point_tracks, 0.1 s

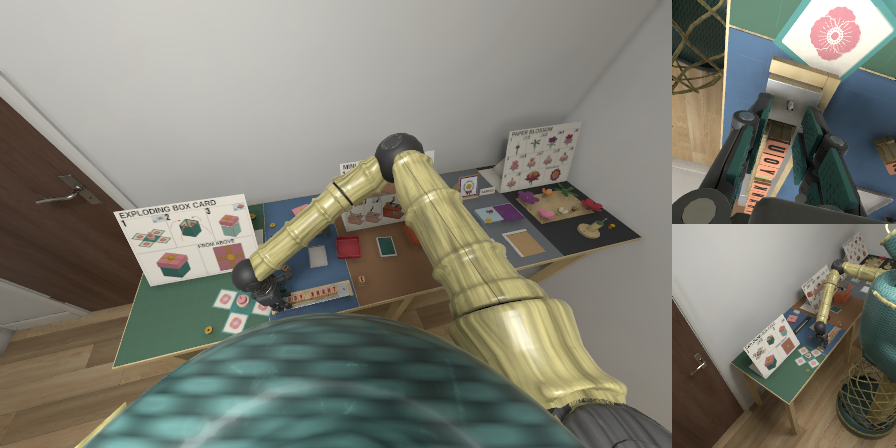R -184 267 777, 20 57 80, -23 -76 60, 31. Base. Camera 820, 0 -62 -78
0: (266.7, 288.1, 0.682)
1: (282.6, 307.2, 0.762)
2: (281.3, 292.9, 0.793)
base: (0.000, 0.000, 0.000)

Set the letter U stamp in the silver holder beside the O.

0: (266.8, 288.2, 0.682)
1: (282.7, 307.5, 0.761)
2: (281.3, 292.7, 0.793)
